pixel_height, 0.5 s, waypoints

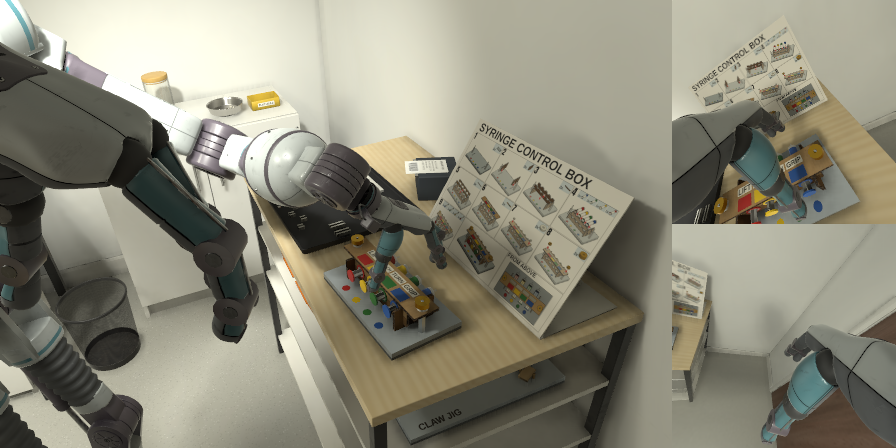R -145 195 240, 0 100 0, 99 0 -14, 119, tips 21 -14 152, 30 130 154, 6 130 155. L 90 599 751, 1 100 -1, -89 0 -46, 119, tips 21 13 152, 34 -129 154, 9 -130 155. Base. Camera 729, -4 54 84, 100 7 0

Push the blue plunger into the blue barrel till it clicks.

R121289534t500500500 L406297059502499500500t500500500i500499500 B500500500
